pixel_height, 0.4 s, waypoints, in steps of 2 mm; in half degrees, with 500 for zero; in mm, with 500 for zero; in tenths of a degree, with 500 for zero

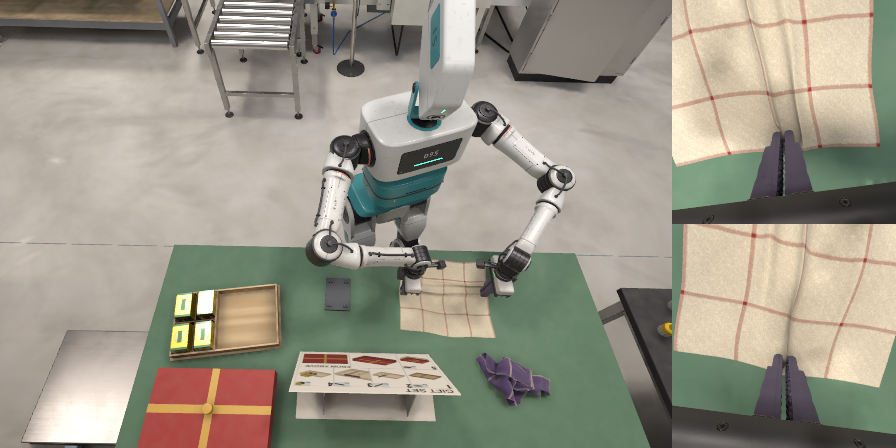R 269 1204 483, 0 100 0, -6 0 -100, 6. L 558 1204 478, 0 100 0, 7 0 100, 4. Base. Camera 2017, 2 84 53, 100 -2 0

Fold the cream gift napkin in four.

R403290405500501500494 L483292405500500500502 B500500500
